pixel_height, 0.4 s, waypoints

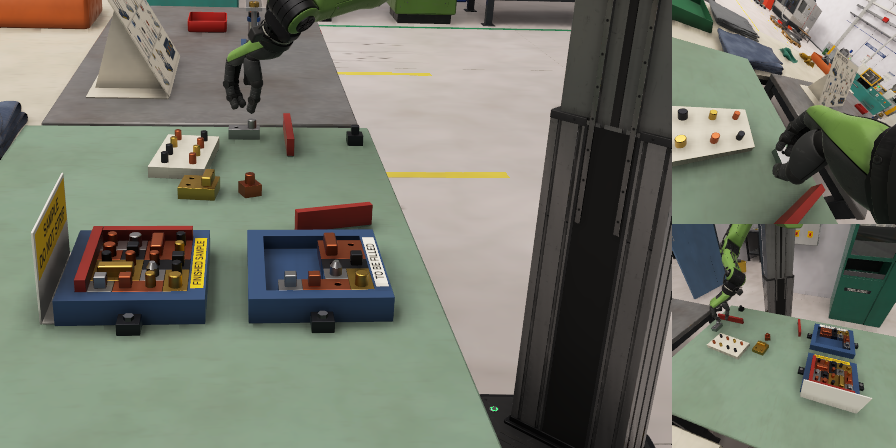R -151 474 1666, -2 100 3, -71 -4 71, 19, tips 15 30 124, 24 64 126, 6 64 125, -10 40 66. Base. Camera 558, 1 39 92, 100 -4 0

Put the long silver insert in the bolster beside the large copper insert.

R243098083503547501532t500484500i500516500m500515500r500500500 B500500500
